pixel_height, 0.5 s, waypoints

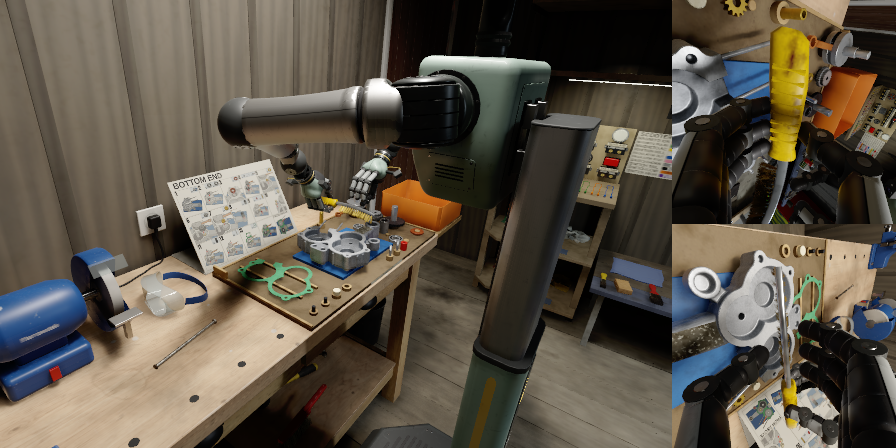R 101 420 1169, -43 70 -57, -42 -71 -57, 27, tips 0 -23 145, 23 22 147, 0 22 147, -23 22 147. L -12 446 1204, 43 71 56, 33 -70 63, 22, tips 0 21 144, 23 -19 146, 0 -19 146, -23 -20 147. Base. Camera 632, 2 40 92, 100 -4 0

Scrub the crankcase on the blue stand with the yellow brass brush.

R356205192500500501501t500499500i500500500m500500500r500500500 L326200186500500500485t500471486i500520492m500517493r500519493 B500500500
